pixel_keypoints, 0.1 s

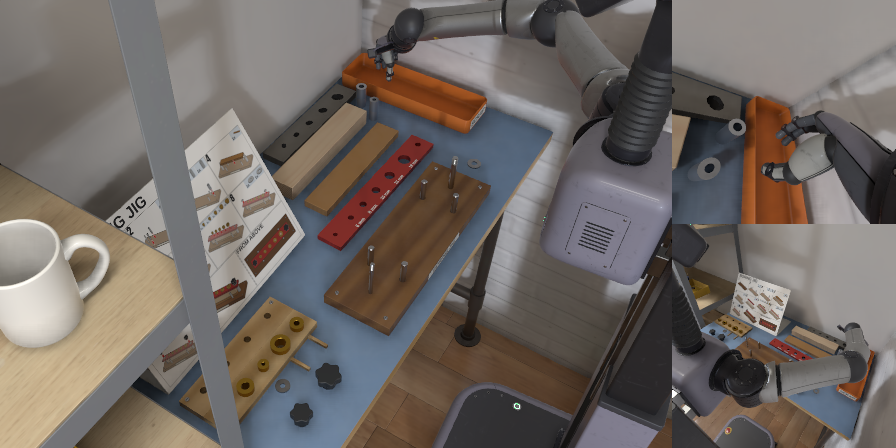R 114 -357 1704, 0 67 74, -30 -71 64, 36, tips 12 15 105, 20 64 105, 6 64 106, -8 34 55. Base. Camera 1113, 0 -67 -74

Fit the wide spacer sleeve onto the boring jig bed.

R530209498533287497524265500t500500500i500500500m500500500r500500500 B500500500
